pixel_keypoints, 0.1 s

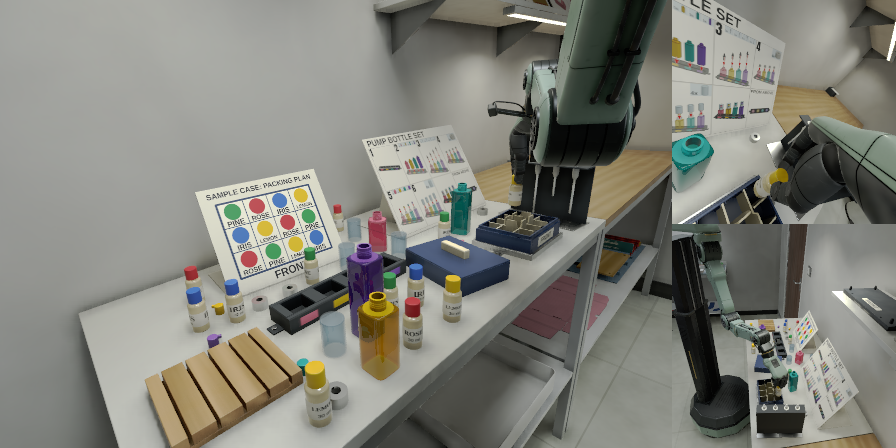R 473 -128 926, 7 94 33, 33 -34 88, 8, tips 19 37 149, 21 74 150, 8 54 76, -14 52 68. Base. Camera 378, -7 -94 -33

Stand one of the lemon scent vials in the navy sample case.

R682358506679430507678428500t501513496i502487496m500500500r500500500 B500500500
